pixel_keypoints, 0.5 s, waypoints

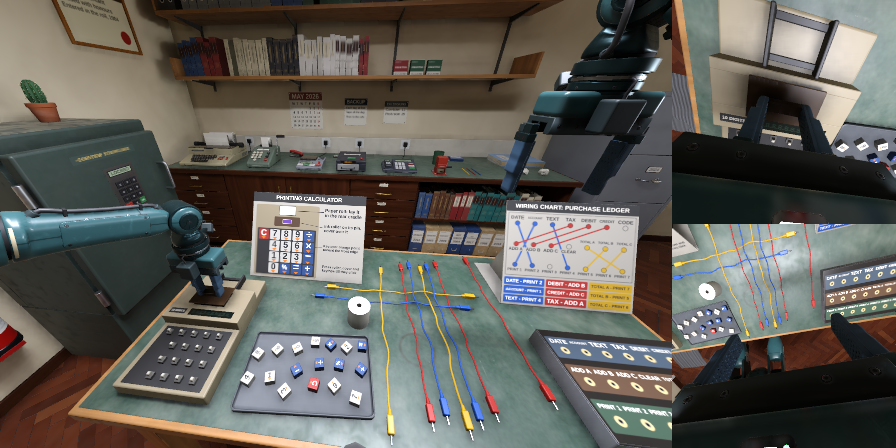R 325 -60 338, 0 86 51, 100 4 -6, 110. L -315 165 561, 0 86 51, 99 5 -10, 39. Base. Camera 1317, 0 -86 -51

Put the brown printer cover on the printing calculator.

R760302499 L360545508383602508367599506
